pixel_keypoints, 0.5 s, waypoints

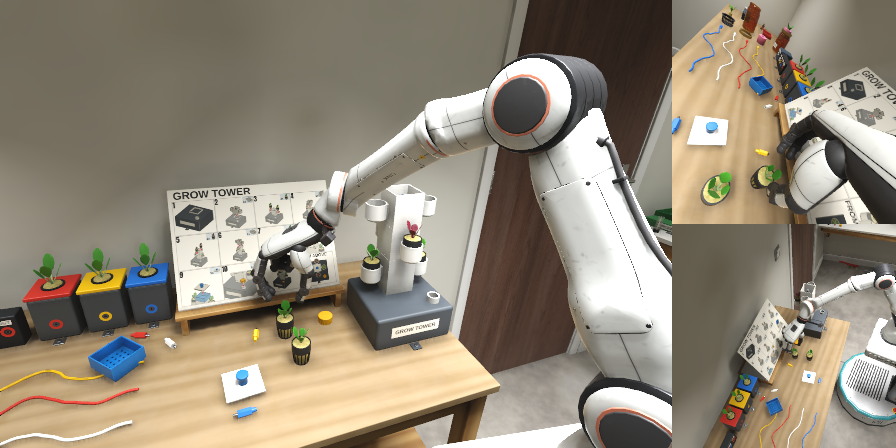R -124 167 853, -4 92 40, -98 -10 15, 54, tips 22 29 176, 33 104 178, 9 104 177, -14 57 93, -30 55 84. Base. Camera 616, 3 -92 -39

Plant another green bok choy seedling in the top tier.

R448558521465625519433618521t500498500i500502500m500503501r500501501l501500501 B500500500
